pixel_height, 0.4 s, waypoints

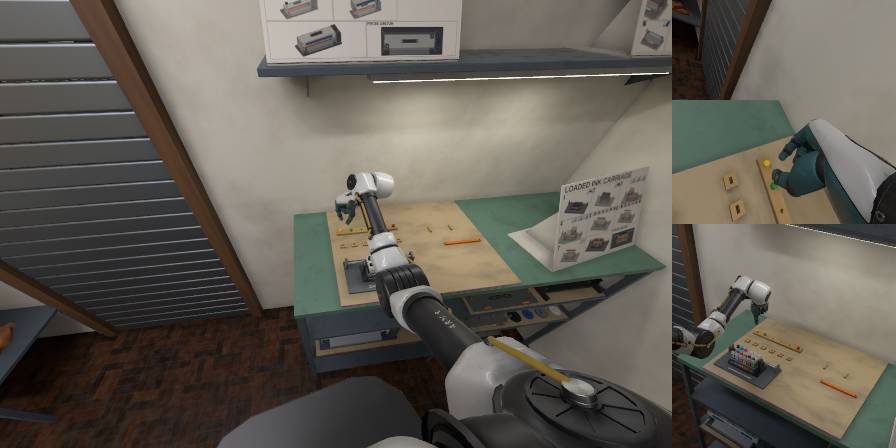R 33 565 614, -3 100 1, -74 -3 67, 6, tips 15 32 125, 15 62 126, 6 44 72, -10 41 65, -22 39 59. Base. Camera 665, 0 69 72, 100 0 0

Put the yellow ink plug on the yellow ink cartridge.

R340224053501501500499t500500500i501499499m500500501r500500500l500500501 B500500500
